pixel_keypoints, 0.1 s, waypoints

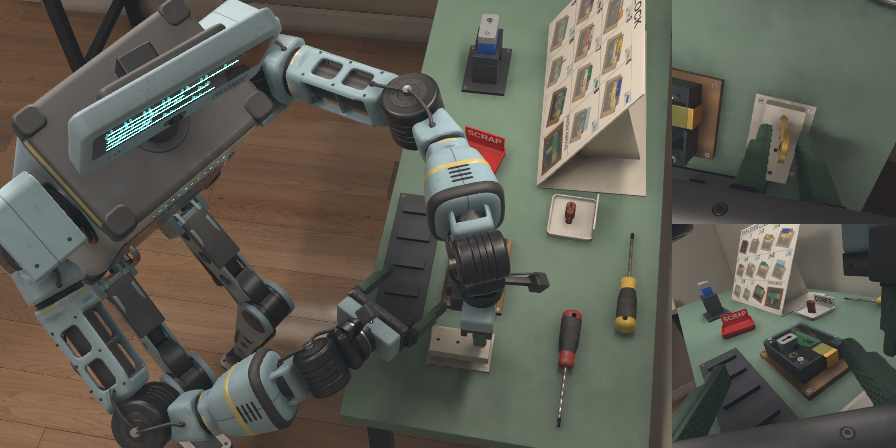R 124 106 1661, 70 -53 48, 72 52 -46, 100. L 230 168 1637, 12 58 81, -21 81 -55, 23. Base. Camera 2355, -9 -58 -81

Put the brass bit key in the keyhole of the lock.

R524662500548567500604628500 L643597500642665504644649496 B500500500
